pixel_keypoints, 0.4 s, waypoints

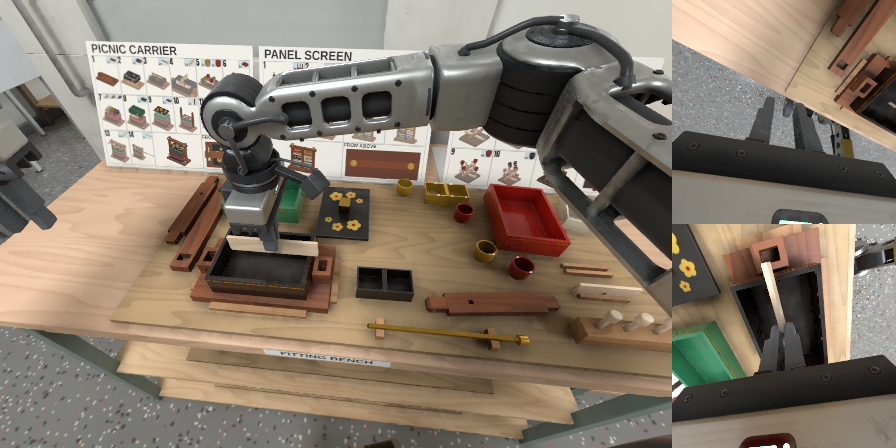R -102 27 448, 0 70 72, -10 71 -69, 4. L -395 -5 361, 0 70 72, 98 -13 12, 24. Base. Head -10 46. Camera 450, 0 -69 -72

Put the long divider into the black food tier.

R405432500425516497421530505 L118363500 B500500500 E500500
